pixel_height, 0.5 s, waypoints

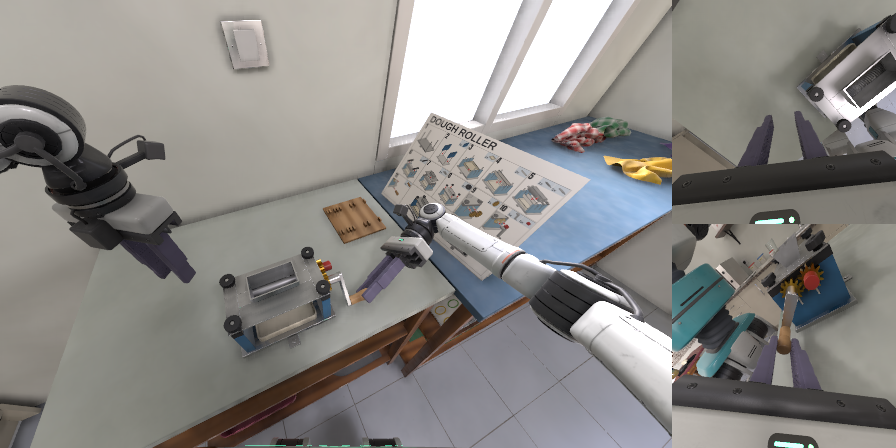R 68 479 243, -70 30 -65, -29 71 65, 22. L -290 349 218, 0 100 0, 98 0 -19, 37. Base. Head 0 46. Camera 525, 0 72 70, 100 0 0

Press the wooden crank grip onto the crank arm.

R359295046500500501478 L173271177500500500500 B500500500 E499500
